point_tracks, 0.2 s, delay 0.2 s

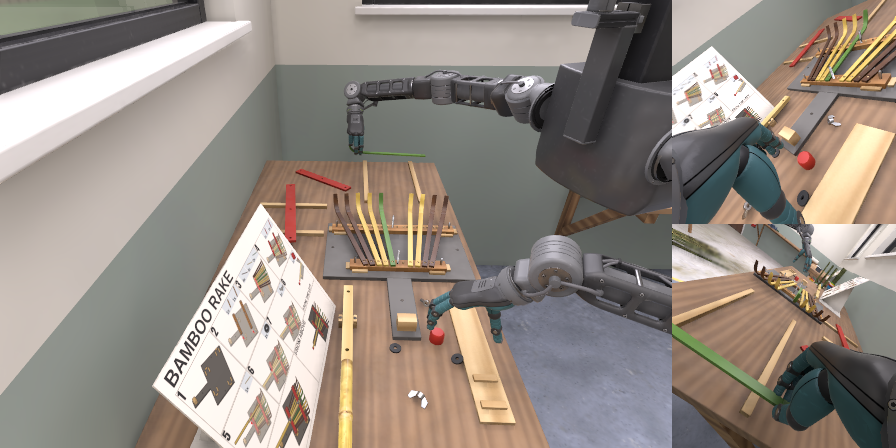R 86 -288 1578, 0 84 54, -4 54 -84, 8, tips 15 36 124, 24 59 125, 6 58 125, -10 42 57. L 247 195 768, 0 85 53, 89 24 -38, 96, tips 15 12 123, 21 -106 124, 4 -106 125, -13 -107 122. Base. Camera 650, 0 -84 -54
0: (357.9, 119.5, 1.513)
1: (357.0, 148.2, 1.590)
2: (357.1, 150.9, 1.566)
3: (0.015, 0.036, 0.124)
4: (0.024, 0.059, 0.125)
5: (0.006, 0.058, 0.125)
6: (-0.010, 0.042, 0.057)
10: (476.5, 276.8, 0.704)
11: (496.6, 336.2, 0.746)
12: (434.8, 315.6, 0.790)
13: (0.015, 0.012, 0.123)
14: (0.021, -0.106, 0.124)
15: (0.004, -0.106, 0.125)
16: (-0.013, -0.107, 0.122)
base: (0.000, 0.000, 0.000)

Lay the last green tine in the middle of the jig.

0: (358.0, 118.7, 1.512)
1: (357.1, 147.9, 1.585)
2: (357.2, 149.8, 1.568)
3: (0.016, 0.050, 0.119)
4: (0.023, 0.052, 0.123)
5: (0.006, 0.051, 0.122)
6: (-0.010, 0.042, 0.056)
10: (476.5, 276.9, 0.703)
11: (496.7, 336.3, 0.745)
12: (434.8, 315.6, 0.790)
base: (0.000, 0.000, -0.003)
